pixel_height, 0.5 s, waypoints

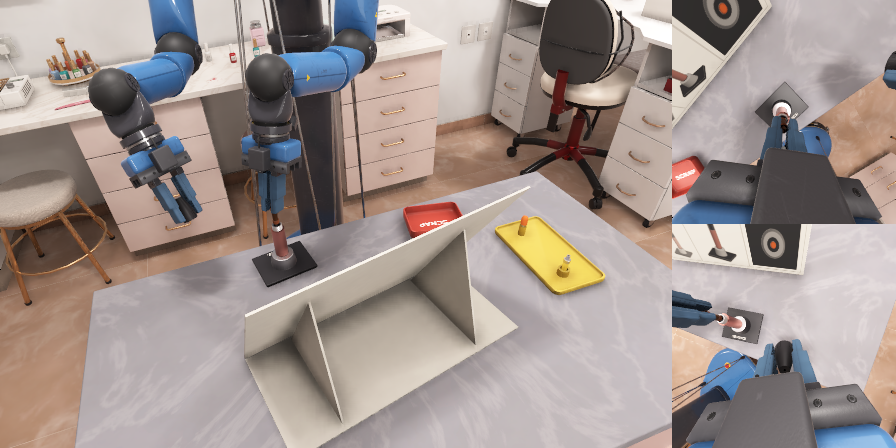R -297 456 629, 37 87 -32, -66 0 -75, 25. L -151 477 666, -11 97 -22, -89 0 46, 10. Base. Camera 630, -4 62 78, 100 7 0

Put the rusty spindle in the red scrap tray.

R185211174500500500476 L360190134475455507490 B500500500
